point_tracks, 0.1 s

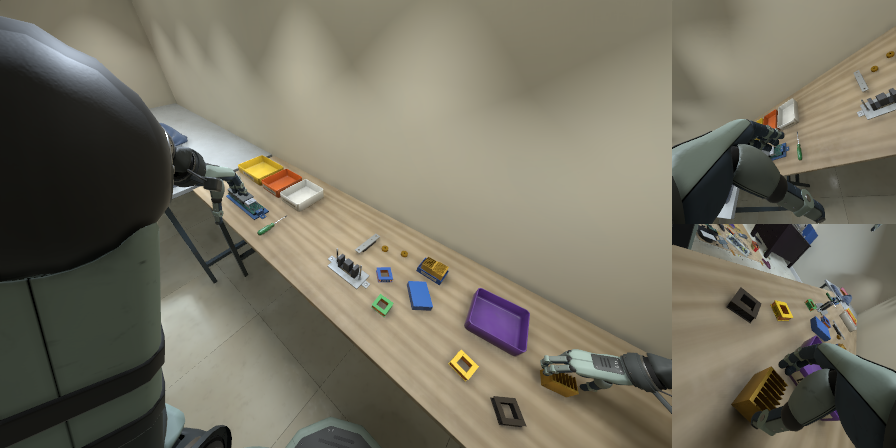R 545 366 532, 0 72 69, -88 -33 35, 60, tips 13 3 104, 20 75 105, 5 76 105, -9 34 56. L -227 -42 489, 0 73 69, -21 67 -71, 81, tips 13 10 103, 18 -89 104, 3 -89 105, -11 -90 102. Base. Camera 684, 0 -73 -69
0: (607.0, 362.0, 0.449)
1: (585.9, 386.9, 0.518)
2: (544.3, 367.6, 0.546)
3: (0.013, 0.003, 0.104)
4: (0.020, 0.075, 0.105)
5: (0.005, 0.076, 0.105)
6: (-0.009, 0.034, 0.056)
10: (209.7, 152.0, 0.407)
11: (217.4, 219.1, 0.453)
12: (242.5, 190.9, 0.525)
13: (0.013, 0.010, 0.103)
14: (0.018, -0.089, 0.104)
15: (0.003, -0.089, 0.105)
16: (-0.011, -0.090, 0.102)
base: (0.000, 0.000, 0.000)

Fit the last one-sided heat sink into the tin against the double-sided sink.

0: (600.7, 364.6, 0.460)
1: (575.7, 386.1, 0.532)
2: (545.1, 371.8, 0.553)
3: (0.013, 0.015, 0.104)
4: (0.020, 0.064, 0.105)
5: (0.005, 0.064, 0.105)
6: (-0.009, 0.034, 0.055)
10: (209.5, 152.0, 0.406)
11: (217.3, 219.2, 0.453)
12: (242.5, 190.9, 0.524)
